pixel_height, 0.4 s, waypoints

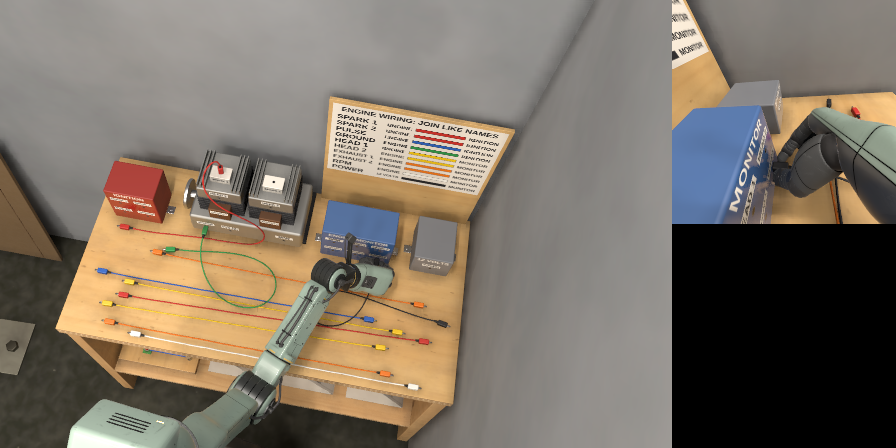R 217 1696 708, 10 77 63, 91 18 -37, 4, tips 17 40 148, 22 71 150, 8 54 76, -14 52 67. Base. Camera 1746, 5 90 44, 100 -6 0

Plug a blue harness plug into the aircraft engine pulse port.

R376263051500500500506t502496500i499505499m500499508r500498510 B500500500
